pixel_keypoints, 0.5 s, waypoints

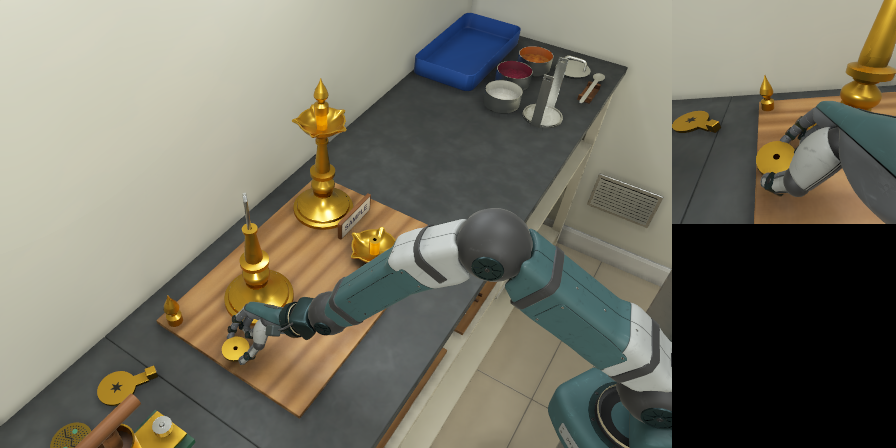R -193 240 1176, -57 76 31, -47 -62 63, 29, tips 15 16 124, 15 78 125, 7 43 70. Base. Camera 1045, 0 -71 -71

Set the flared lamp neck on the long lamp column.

R433562455402642460396622453t502528493i503472493m500500495 B500500500
